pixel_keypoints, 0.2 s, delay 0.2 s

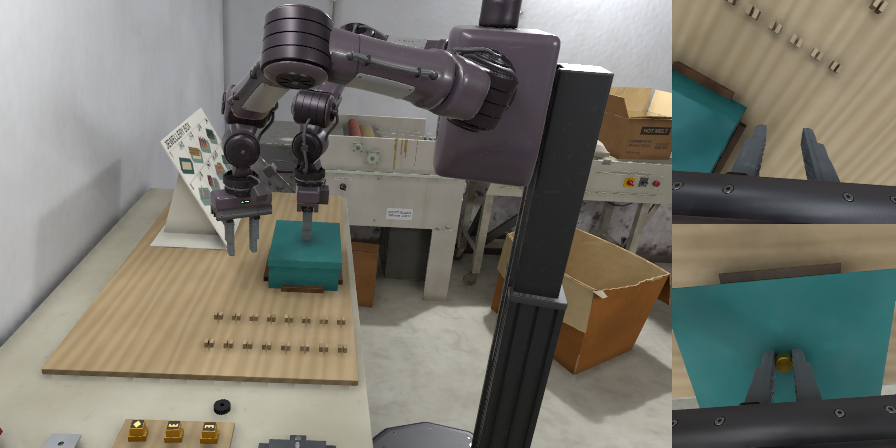R -67 21 1222, -6 92 38, -2 -39 92, 17. L -190 47 1081, -5 92 39, -89 13 -44, 36. Base. Camera 592, 6 -92 -38

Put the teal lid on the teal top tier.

R472442503470519509470513497 L405450500393536500419530500 B500500500
